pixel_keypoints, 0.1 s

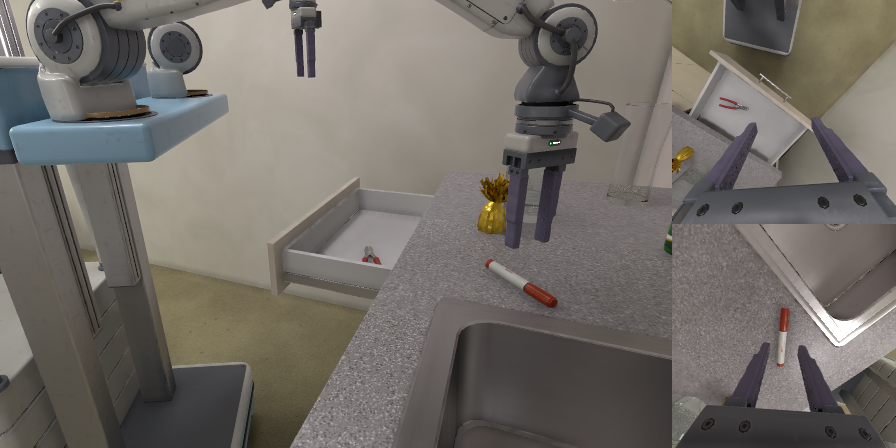R 261 16 540, 3 94 34, -94 15 -32, 41. L -75 -377 982, 2 92 38, -36 -35 86, 80. Camera 1128, -2 -93 -38

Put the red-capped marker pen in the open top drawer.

R700395511704519511671530510 L467191500
